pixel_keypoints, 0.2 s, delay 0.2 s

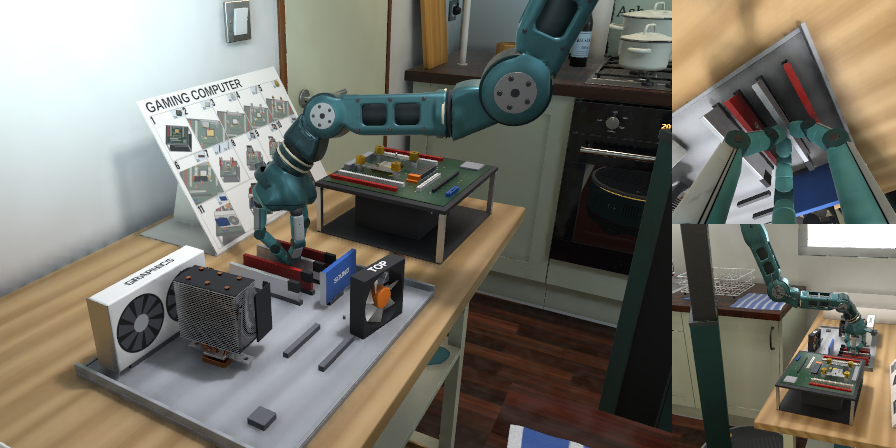R -79 51 968, 0 91 41, 100 0 -1, 1, tips 0 -6 151, 12 7 152, -6 3 150. Base. Camera 488, 0 -91 -41

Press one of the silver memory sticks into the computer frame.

R452379480437486482473486481t500527478i462477465m533480467 B500500500
